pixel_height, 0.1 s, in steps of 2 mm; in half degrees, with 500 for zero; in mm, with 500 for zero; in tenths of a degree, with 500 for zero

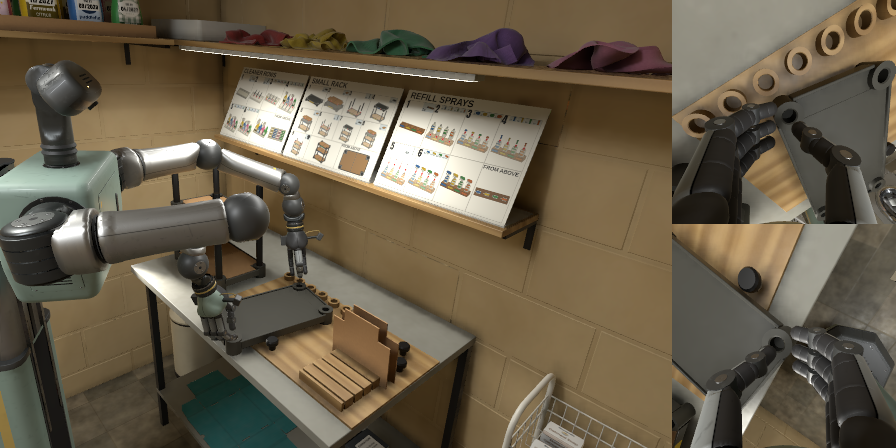R -252 748 1046, 32 93 16, -25 24 -94, 17, tips 0 -18 145, 23 17 146, 0 17 146, -23 17 147. L -83 743 1399, 13 97 -22, 17 -24 -96, 17, tips 0 18 145, 23 -17 146, 0 -17 147, -23 -17 146. Base. Camera 1619, 2 37 93, 100 -6 0

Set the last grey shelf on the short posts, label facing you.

R228332431500500500501t500500500i500500500m500500500r500500500 L298274433500501500501t500500500i500500501m500500500r500500501 B500500500
